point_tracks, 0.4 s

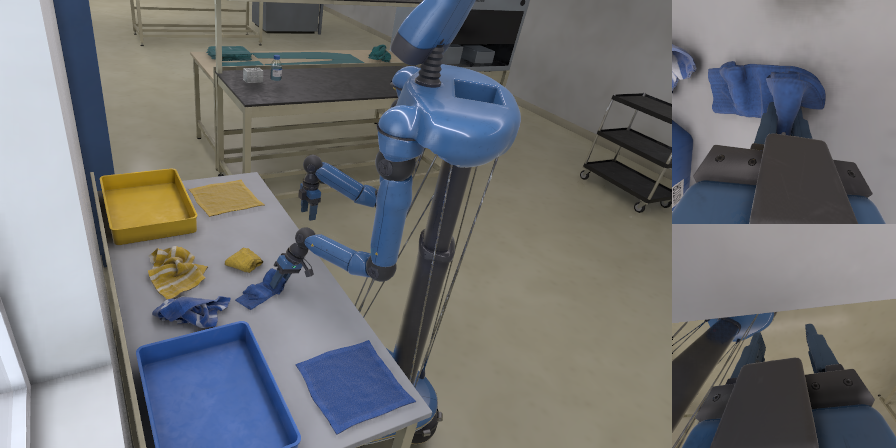R -115 -45 2043, -11 84 54, -51 -51 69, 59. L -221 224 1841, -50 78 36, 65 6 76, 22. Base. Camera 2045, 11 -84 -54
0: (309.7, 186.8, 1.979)
1: (311.9, 216.9, 2.015)
2: (302.9, 207.4, 2.071)
10: (291.1, 258.7, 1.797)
11: (280.0, 282.9, 1.857)
12: (271.8, 283.3, 1.825)
base: (0.000, 0.000, 0.000)

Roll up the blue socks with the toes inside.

10: (290.3, 258.4, 1.794)
11: (279.8, 282.6, 1.854)
12: (272.0, 283.1, 1.825)
